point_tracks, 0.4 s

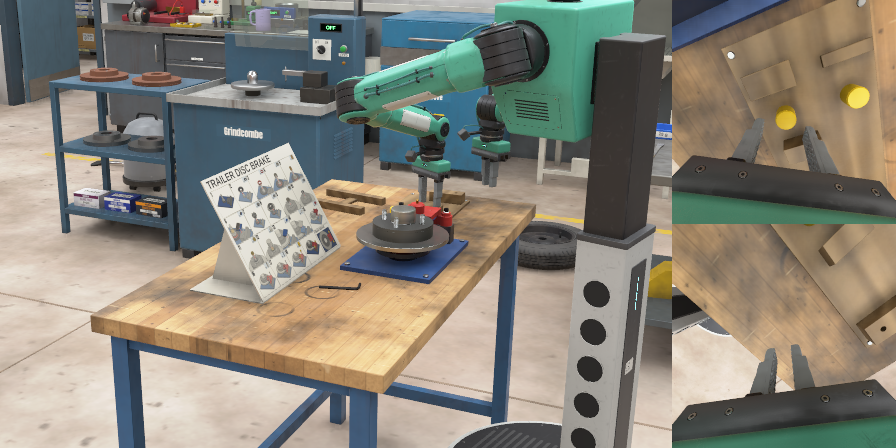R 433 -119 2676, 0 96 29, -55 -24 80, 19. L 263 -65 2655, -1 95 30, -58 -25 77, 50. Base. Camera 806, 0 -95 -30
0: (490.3, 138.9, 2.642)
1: (493.0, 182.1, 2.660)
2: (483.8, 179.3, 2.691)
10: (430.5, 157.9, 2.619)
11: (420.7, 196.9, 2.682)
12: (437.1, 202.6, 2.628)
base: (0.000, 0.000, 0.000)

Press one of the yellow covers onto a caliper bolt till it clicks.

0: (490.5, 138.9, 2.641)
1: (493.2, 182.1, 2.660)
2: (483.9, 179.4, 2.691)
10: (429.5, 162.1, 2.623)
11: (419.9, 200.9, 2.686)
12: (436.3, 206.7, 2.632)
